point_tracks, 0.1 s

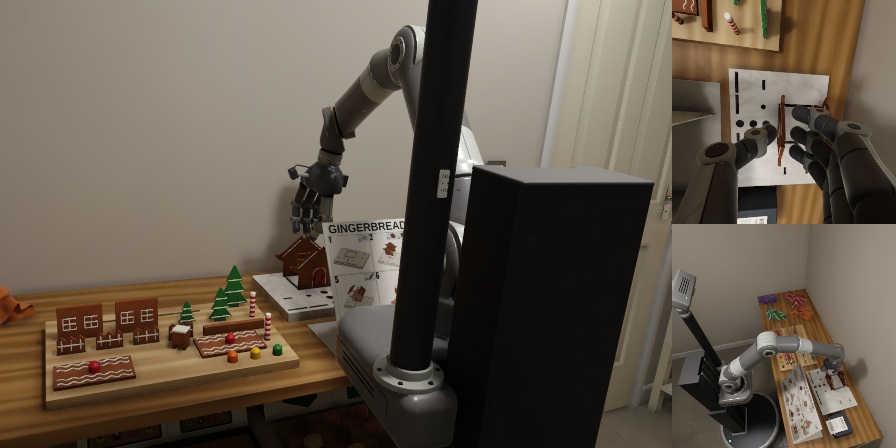R -64 11 1466, -26 93 27, -45 -37 81, 17, tips 0 -21 175, 30 18 178, 0 19 178, -30 19 178. Base. Camera 594, 7 -96 -26
0: (321.8, 183.0, 1.433)
1: (313.0, 230.1, 1.451)
2: (306.9, 224.8, 1.481)
3: (0.000, -0.021, 0.175)
4: (0.030, 0.018, 0.178)
5: (0.000, 0.019, 0.178)
6: (-0.030, 0.019, 0.178)
base: (0.000, 0.000, 0.000)

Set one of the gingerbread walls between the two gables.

0: (301.7, 182.3, 1.392)
1: (293.8, 230.9, 1.411)
2: (288.1, 225.4, 1.441)
4: (0.030, 0.019, 0.178)
